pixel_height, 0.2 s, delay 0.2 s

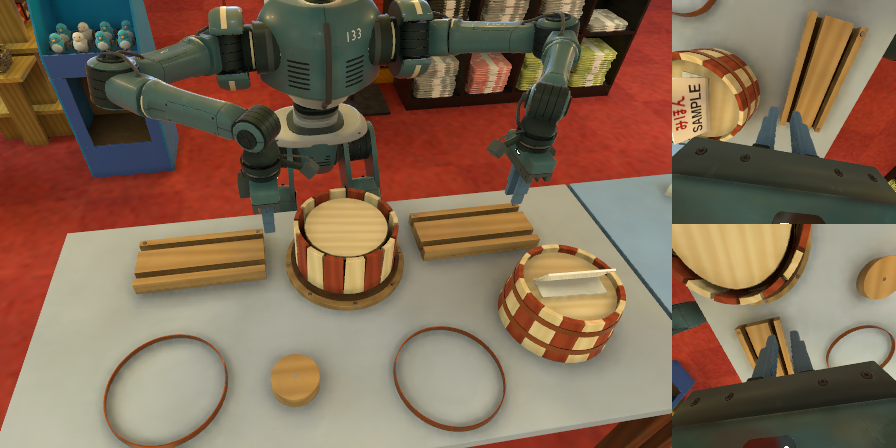R -121 637 651, 1 100 0, 16 0 -99, 19. L 372 631 732, 0 100 -1, -16 1 99, 19. Base. Camera 830, 1 70 71, 100 -1 0

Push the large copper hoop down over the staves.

R268220194 L513193200 B522469500
